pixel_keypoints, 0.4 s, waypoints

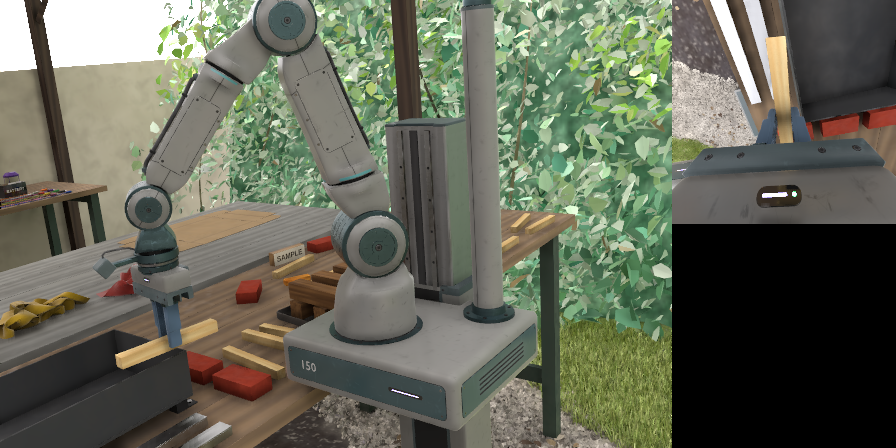R -273 186 1118, 9 97 24, -69 -11 71, 19. Base. Camera 585, -9 -97 -24

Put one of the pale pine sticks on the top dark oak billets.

R323564500340670502329664498 B477500500
